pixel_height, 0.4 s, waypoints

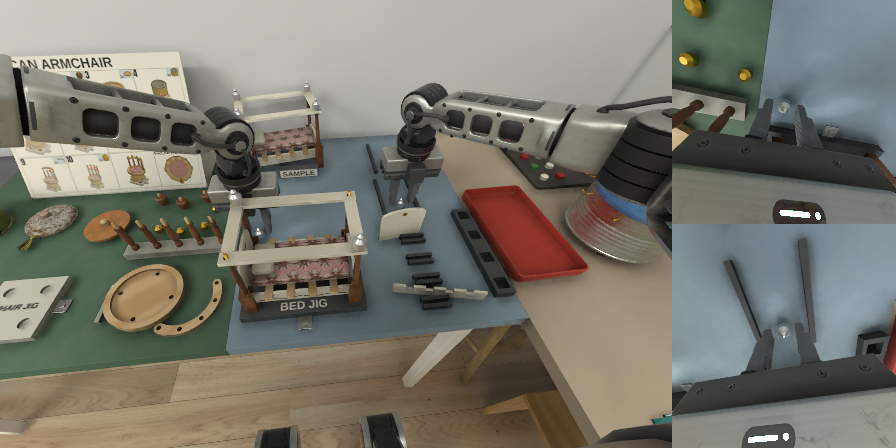R 148 417 445, 0 100 0, 99 0 11, 30. L -159 416 356, 0 100 0, 99 0 11, 30. Base. Head -6 49. Camera 443, 0 75 66, 100 0 0

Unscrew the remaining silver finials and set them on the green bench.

R401162143500539500500 L242184144500529500500 B500500500
